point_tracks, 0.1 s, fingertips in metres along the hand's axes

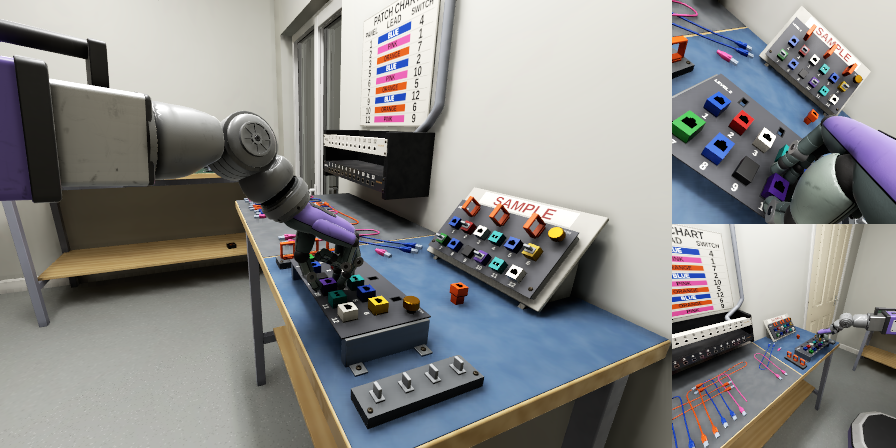R -11 84 480, 1 95 31, 93 -12 35, 21, tips 15 29 122, 24 64 123, 6 65 122, -8 27 65, -17 31 56. Base. Camera 285, 2 -96 -29
0: (326.5, 201.9, 0.442)
1: (314.8, 281.1, 0.473)
2: (339.9, 276.3, 0.487)
3 thumb: (0.015, 0.029, 0.122)
4 index: (0.024, 0.064, 0.123)
5 middle: (0.006, 0.065, 0.122)
6 ring: (-0.008, 0.027, 0.065)
7 little: (-0.017, 0.031, 0.056)
base: (0.000, 0.000, 0.000)

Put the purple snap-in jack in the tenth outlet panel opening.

0: (329.4, 192.5, 0.441)
1: (313.2, 273.4, 0.468)
2: (343.3, 268.5, 0.485)
3 thumb: (0.015, 0.025, 0.122)
4 index: (0.024, 0.068, 0.123)
5 middle: (0.006, 0.068, 0.122)
6 ring: (-0.008, 0.028, 0.065)
7 little: (-0.017, 0.031, 0.057)
